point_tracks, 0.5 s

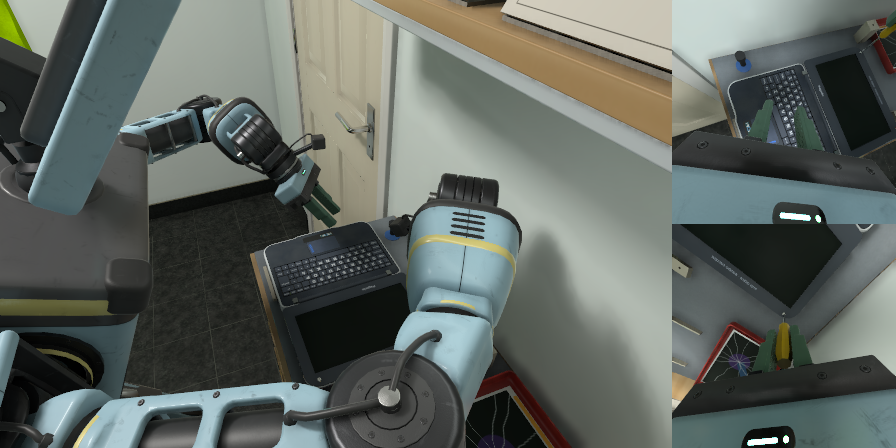R 172 131 652, 3 76 65, 33 -62 71, 19. L -9 -19 824, 65 65 39, -19 64 -75, 31. Base. Camera 663, -3 -76 -65
0: (453.4, 251.2, 0.574)
1: (440.0, 313.7, 0.639)
2: (443.4, 295.3, 0.666)
10: (289.3, 172.4, 0.777)
11: (327.8, 221.6, 0.805)
12: (332.8, 206.0, 0.843)
base: (0.000, 0.000, 0.000)

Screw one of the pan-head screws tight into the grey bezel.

0: (453.4, 251.5, 0.575)
1: (436.0, 304.9, 0.653)
2: (448.2, 303.7, 0.654)
10: (289.6, 172.4, 0.777)
11: (328.1, 221.5, 0.805)
12: (333.0, 206.0, 0.843)
